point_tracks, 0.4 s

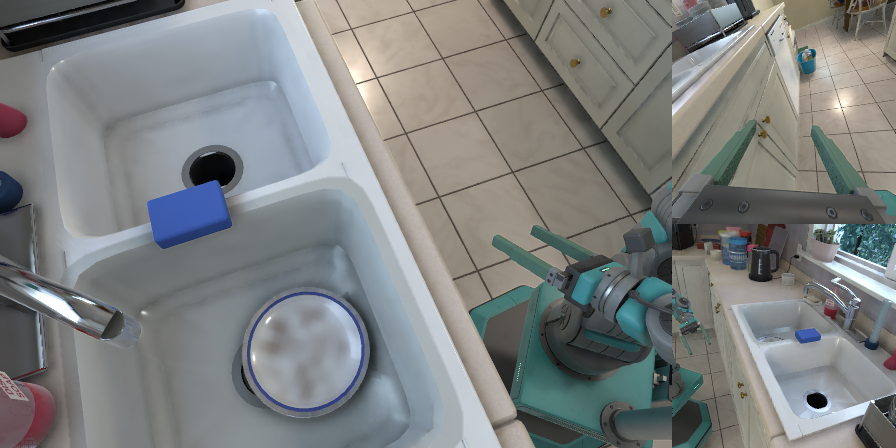R 281 21 702, -52 -44 73, 85 -16 51, 80. Camera 1496, -2 -43 -90
0: (593.2, 278.8, 0.614)
1: (497.9, 242.9, 0.676)
2: (540.4, 231.4, 0.727)

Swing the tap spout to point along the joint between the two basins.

0: (604.2, 240.7, 0.571)
1: (499.4, 210.6, 0.632)
2: (539.1, 211.0, 0.691)
